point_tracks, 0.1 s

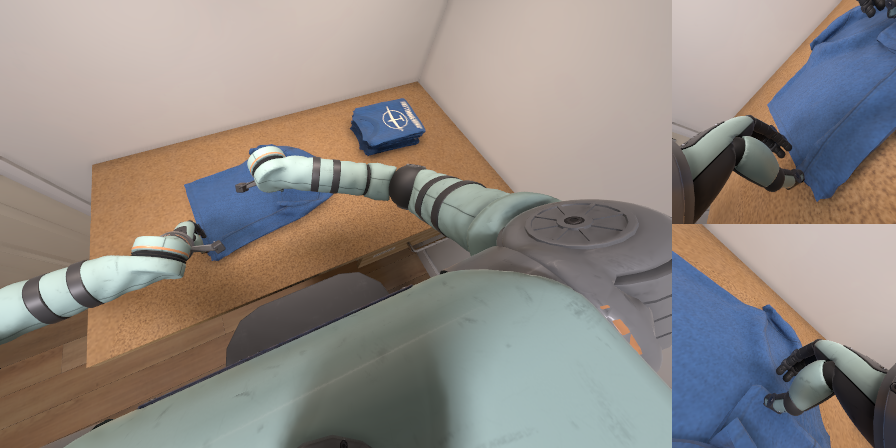R -159 -120 649, -3 42 91, -12 -90 41, 28, tips 12 19 105, 18 60 105, 3 60 105. L -336 47 568, -3 41 91, 51 79 -34, 28, tips 13 -19 105, 18 -59 105, 3 -60 106. Base. Camera 1395, 3 -42 -91
0: (270.5, 152.1, 0.540)
1: (280.2, 188.4, 0.639)
2: (280.0, 174.6, 0.659)
3: (0.012, 0.019, 0.105)
4: (0.018, 0.060, 0.105)
5: (0.003, 0.060, 0.105)
10: (172.7, 222.1, 0.459)
11: (205.3, 249.6, 0.560)
12: (199.5, 234.0, 0.576)
13: (0.013, -0.019, 0.105)
14: (0.018, -0.059, 0.105)
15: (0.003, -0.060, 0.106)
base: (0.000, 0.000, 0.000)

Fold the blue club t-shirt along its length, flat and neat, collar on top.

0: (271.2, 154.8, 0.547)
1: (280.7, 190.3, 0.645)
2: (280.4, 176.7, 0.665)
3: (0.012, 0.020, 0.105)
10: (175.5, 223.5, 0.466)
11: (207.1, 250.3, 0.568)
12: (201.4, 235.0, 0.584)
